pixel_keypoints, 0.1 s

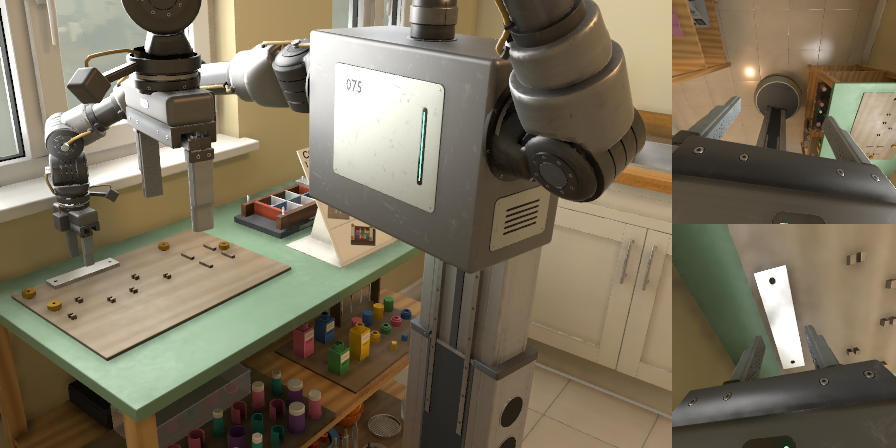R -578 73 1451, -3 92 38, 76 27 -59, 54. L -169 -24 675, -2 92 38, -62 -31 72, 110. Base. Camera 693, 2 -92 -38

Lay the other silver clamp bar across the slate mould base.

R241482504239547504256562504 L331294500 B500500500
